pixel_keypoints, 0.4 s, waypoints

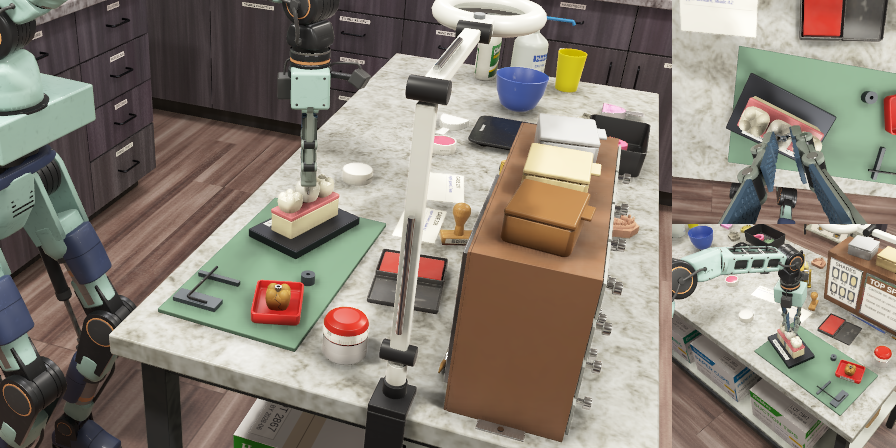R -46 -89 1350, -3 89 46, 5 46 -89, 19. Base. Camera 701, 5 -87 -48

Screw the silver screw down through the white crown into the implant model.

R473314499471408501471424498 B500500500
